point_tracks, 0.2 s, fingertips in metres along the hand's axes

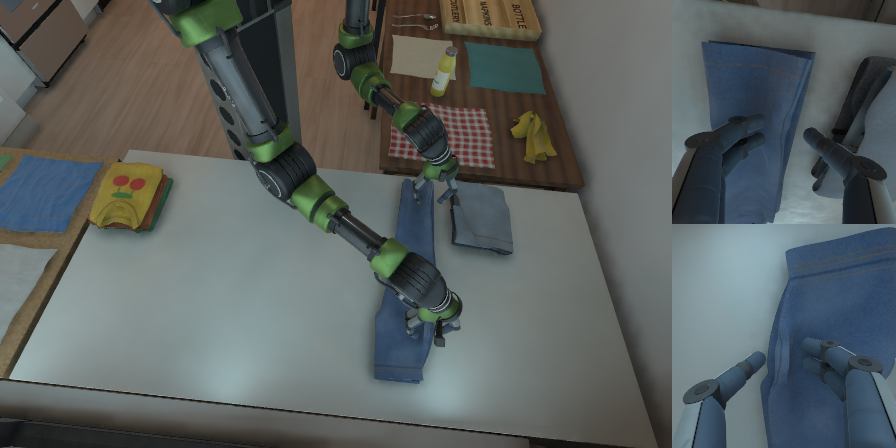R 218 253 780, 0 66 75, -100 -7 7, 40, tips 0 -29 145, 12 28 147, -12 28 147. L 277 -75 962, -2 66 76, 100 8 -4, 41, tips 0 30 145, 12 -28 147, -12 -28 147. Base. Camera 838, 3 -48 -88
0: (438.6, 305.7, 0.690)
1: (439.5, 330.5, 0.778)
2: (414.0, 328.2, 0.782)
3 thumb: (0.000, -0.029, 0.145)
4 index: (0.012, 0.028, 0.147)
5 middle: (-0.012, 0.028, 0.147)
10: (440.2, 165.3, 0.871)
11: (440.0, 198.3, 0.960)
12: (419.1, 196.8, 0.963)
13 thumb: (0.000, 0.030, 0.145)
14 index: (0.012, -0.028, 0.147)
15 middle: (-0.012, -0.028, 0.147)
base: (0.000, 0.000, 0.000)

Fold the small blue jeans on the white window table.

0: (435.6, 305.4, 0.690)
1: (439.6, 330.3, 0.776)
2: (413.9, 328.2, 0.783)
10: (436.9, 164.9, 0.870)
11: (439.8, 197.6, 0.957)
12: (418.9, 196.9, 0.963)
